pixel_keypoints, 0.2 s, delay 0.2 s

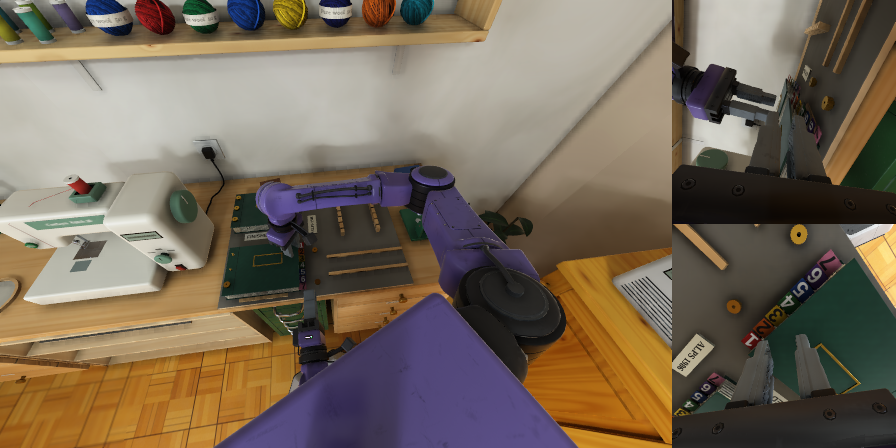R -131 71 663, -1 59 81, -44 72 -53, 26. L -69 193 599, -13 -80 59, 10 58 81, 13. Base. Head -31 54. Camera 1425, 0 -59 -81

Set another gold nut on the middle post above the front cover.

R473492570478517561475536560 L476681500475609500472603500 B500500500
